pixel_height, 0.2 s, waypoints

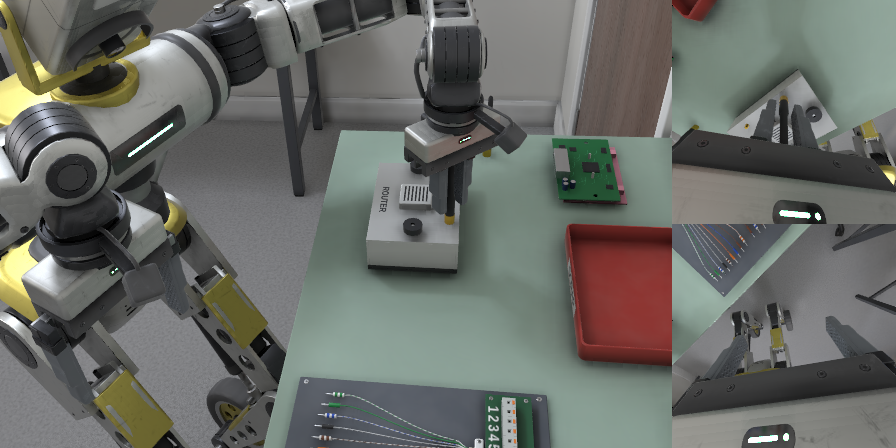R -223 512 440, 0 100 0, -56 0 -83, 110. L 103 627 755, 0 100 0, -86 0 -51, 23. Base. Camera 725, -5 66 75, 100 7 0

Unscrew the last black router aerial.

L449197098500500500488 B500500500
